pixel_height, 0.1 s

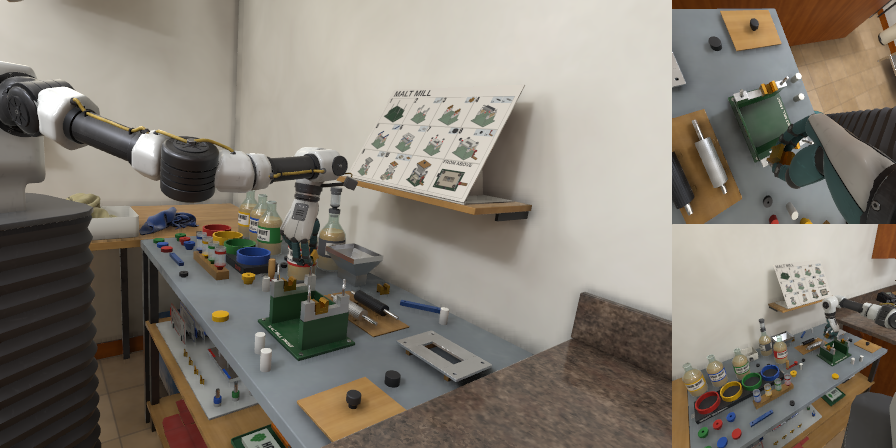R -39 298 971, 16 88 44, -35 47 -81, 18, tips 15 31 125, 24 63 126, 7 64 125, -10 43 56, -22 42 51. Base. Camera 471, 2 22 98, 100 -8 0

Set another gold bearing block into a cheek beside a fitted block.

R317261166487471495485t502518494i498490497m499493497r499500501l500500500 B500500500
